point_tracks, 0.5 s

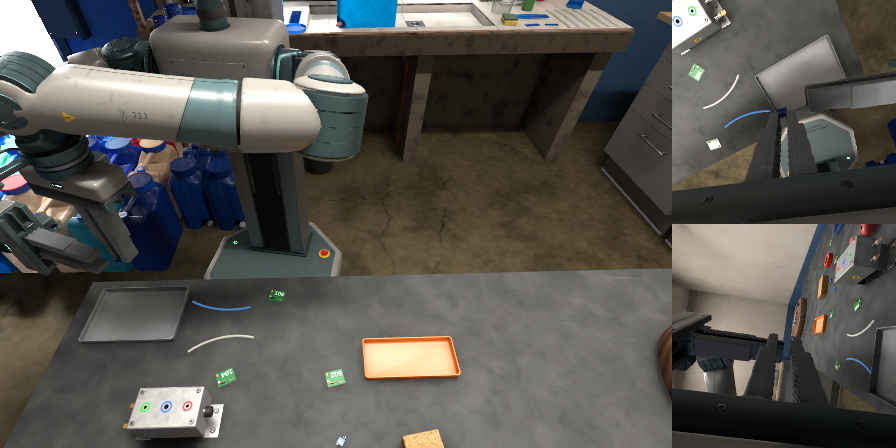R -384 57 575, 94 23 -23, 0 70 71, 16. L -336 43 575, 1 70 71, -94 -23 24, 9. Base. Camera 624, -1 -70 -71
0: (35.0, 240.4, 0.603)
1: (86.5, 251.3, 0.563)
2: (97.4, 265.8, 0.588)
10: (84.5, 192.0, 0.489)
11: (114.9, 247.9, 0.578)
12: (129.6, 252.3, 0.571)
base: (0.000, 0.000, 0.000)

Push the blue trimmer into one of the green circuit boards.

0: (51.2, 244.9, 0.596)
1: (104.5, 256.2, 0.555)
2: (114.9, 270.7, 0.581)
10: (85.3, 191.9, 0.490)
11: (117.7, 248.4, 0.577)
12: (127.9, 251.5, 0.573)
